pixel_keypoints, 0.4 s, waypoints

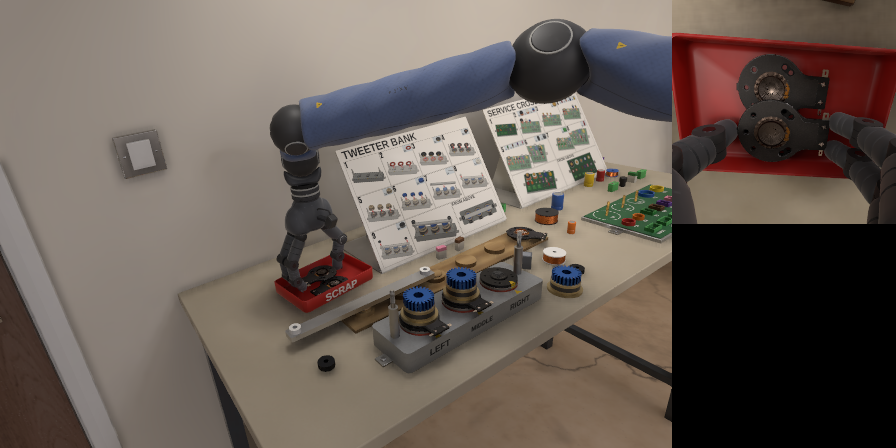R -42 106 996, 11 91 40, -78 33 -54, 87, tips 0 -57 177, 15 53 178, -15 53 178. Base. Camera 1382, -11 -91 -40

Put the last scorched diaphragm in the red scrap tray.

R474500503497560499464585507t500504500i500496500m500496500 B500500500
